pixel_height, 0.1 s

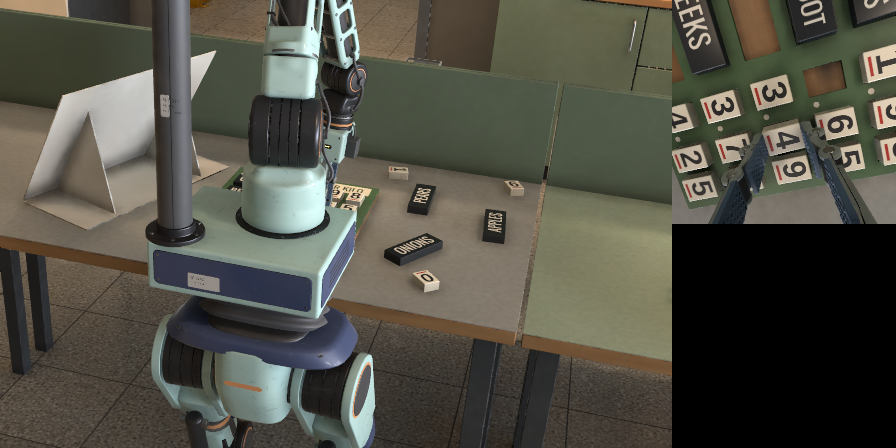R 15 805 1664, -11 99 -4, 25 7 97, 43. Base. Camera 850, 3 45 89, 100 -6 0

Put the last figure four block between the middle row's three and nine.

R319211042503500492491
